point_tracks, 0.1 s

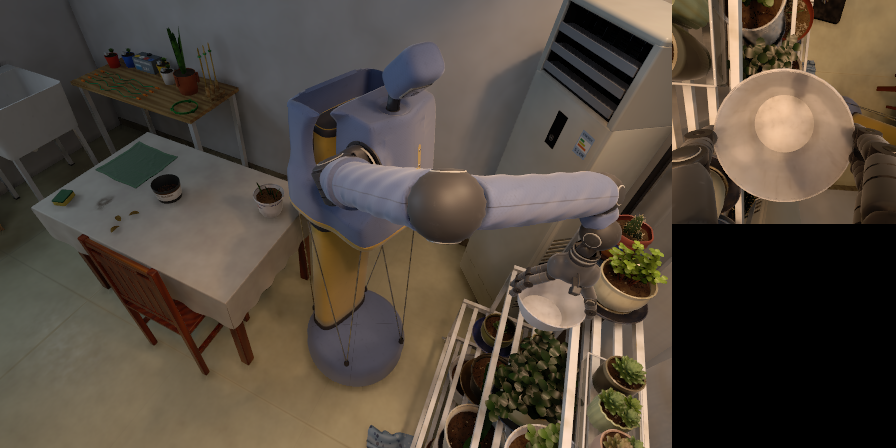R 572 202 1033, -1 69 72, -90 -32 30, 152, tips 0 -94 175, 15 92 177, -15 94 176. Base. Camera 2140, 2 -69 -72
0: (569.8, 271.6, 0.946)
1: (585.3, 311.5, 1.006)
2: (516.4, 286.8, 1.059)
3: (0.000, -0.094, 0.175)
4: (0.015, 0.092, 0.177)
5: (-0.015, 0.094, 0.176)
base: (0.000, 0.000, 0.000)

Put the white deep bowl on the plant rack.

0: (577.3, 273.3, 0.945)
1: (591.9, 313.0, 1.006)
2: (523.5, 288.5, 1.058)
3: (0.000, -0.080, 0.180)
4: (0.015, 0.083, 0.180)
5: (-0.015, 0.081, 0.181)
